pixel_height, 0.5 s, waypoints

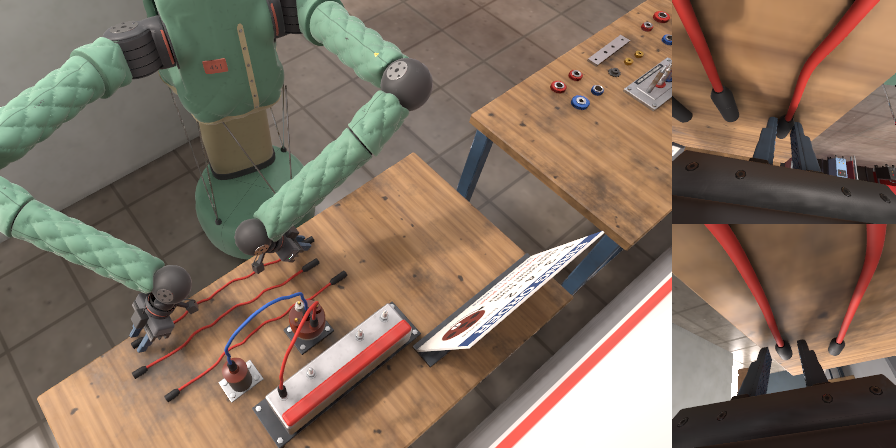R -480 1224 414, -53 77 -36, 57 0 -82, 35. L -88 1225 686, 52 78 36, -57 0 82, 19. Base. Camera 1242, 0 85 52, 100 0 0

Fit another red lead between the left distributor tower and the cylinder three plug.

R138339018500500500465 L302242018499500500481 B500501500
